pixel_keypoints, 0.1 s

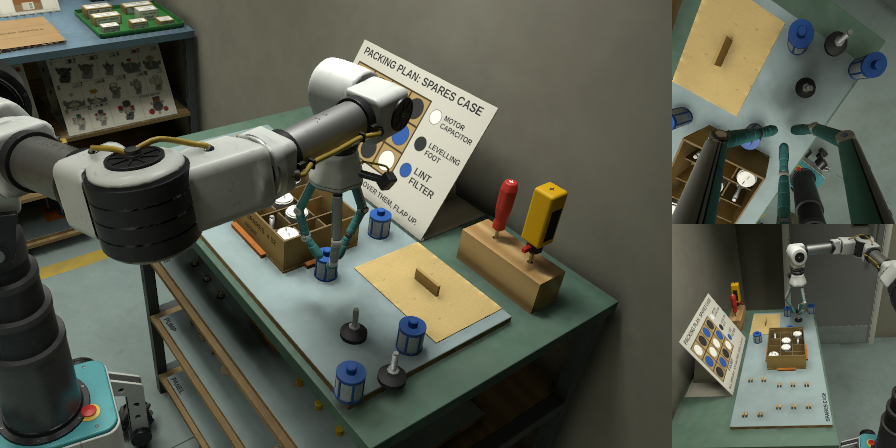R -11 53 1044, -7 82 57, -81 29 -51, 24, tips 0 -18 200, 16 9 199, -16 9 200. Base. Camera 764, 7 -82 -57

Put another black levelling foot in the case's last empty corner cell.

R519488459524575461503589460t500500500i499500500m500500500 B500500500
